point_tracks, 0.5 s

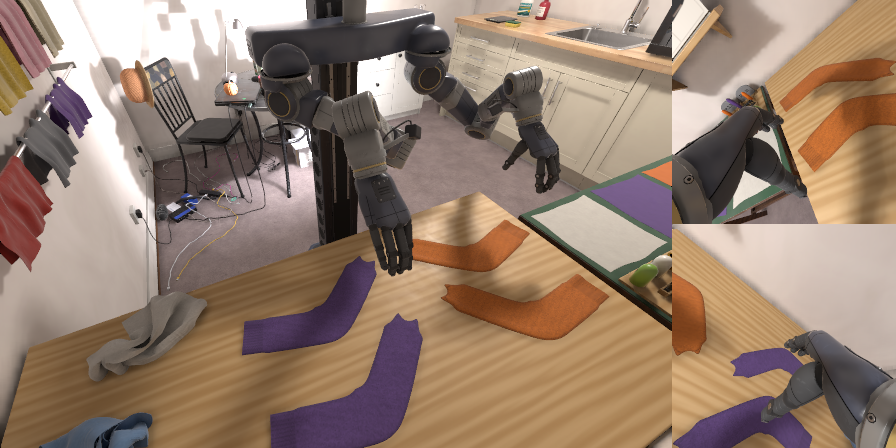R 99 37 592, 2 74 67, 40 61 -68, 96, tips 15 -12 123, 21 106 124, 4 106 125, -13 107 122, -28 104 102. L 502 -126 841, 2 74 67, -40 -61 68, 96, tips 15 12 123, 21 -106 124, 4 -106 125, -13 -107 122, -28 -104 102. Base. Camera 1449, -3 -74 -67
0: (393.8, 191.3, 0.511)
1: (372.3, 223.8, 0.631)
2: (404.2, 264.0, 0.552)
3: (0.015, -0.012, 0.123)
4: (0.021, 0.106, 0.124)
5: (0.004, 0.106, 0.125)
6: (-0.013, 0.107, 0.122)
7: (-0.028, 0.104, 0.102)
10: (540.9, 134.4, 0.760)
11: (505.4, 165.5, 0.881)
12: (540.5, 187.4, 0.801)
13: (0.015, 0.012, 0.123)
14: (0.021, -0.106, 0.124)
15: (0.004, -0.106, 0.125)
16: (-0.013, -0.107, 0.122)
17: (-0.028, -0.104, 0.102)
base: (0.000, 0.000, 0.000)

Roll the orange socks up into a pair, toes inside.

0: (392.6, 190.8, 0.511)
1: (371.5, 223.4, 0.631)
2: (403.3, 263.5, 0.552)
10: (540.2, 133.9, 0.760)
11: (504.9, 165.1, 0.881)
12: (540.0, 187.0, 0.801)
base: (0.035, 0.048, 0.040)
